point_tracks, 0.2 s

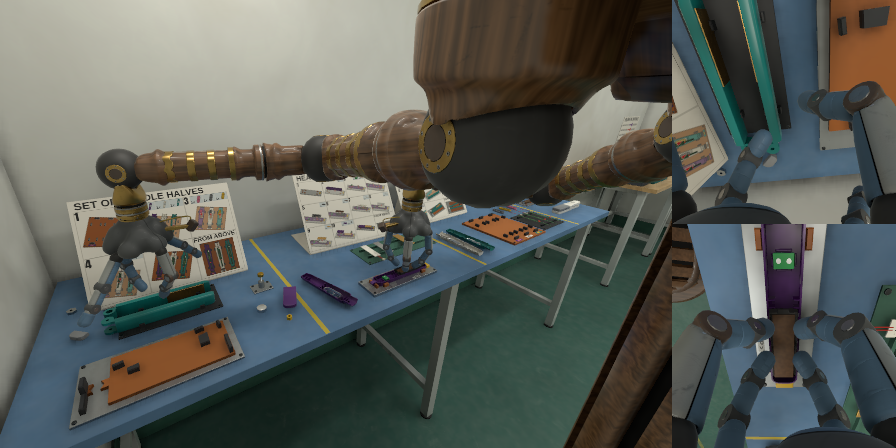R 223 120 967, -1 92 38, 23 -37 90, 36, tips 0 -28 179, 27 0 179, 0 28 179, -28 0 179. L -435 151 717, -2 92 39, 93 15 -32, 47, tips 0 34 179, 146 0 157, 0 -33 179, -144 0 159. Base. Camera 1339, 2 -92 -39
0: (408.5, 226.2, 0.920)
1: (404.5, 265.1, 0.942)
2: (404.9, 256.6, 0.992)
3: (0.000, -0.028, 0.179)
4: (0.027, 0.000, 0.179)
5: (0.000, 0.028, 0.179)
6: (-0.028, 0.000, 0.179)
10: (139.5, 241.2, 0.670)
11: (162.0, 289.9, 0.706)
12: (141.1, 283.7, 0.727)
13: (0.000, 0.034, 0.179)
14: (0.146, 0.000, 0.157)
15: (0.000, -0.033, 0.179)
16: (-0.144, 0.000, 0.159)
base: (0.000, 0.000, 0.000)

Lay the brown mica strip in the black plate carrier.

0: (410.1, 225.1, 0.923)
1: (406.1, 262.1, 0.954)
2: (406.3, 257.1, 0.984)
3: (0.000, -0.015, 0.179)
4: (0.015, 0.000, 0.179)
5: (0.000, 0.015, 0.179)
6: (-0.015, 0.000, 0.179)
10: (139.4, 241.3, 0.670)
11: (161.9, 290.0, 0.706)
12: (140.9, 283.8, 0.728)
13: (0.000, 0.034, 0.178)
15: (0.000, -0.034, 0.179)
16: (-0.147, 0.000, 0.157)
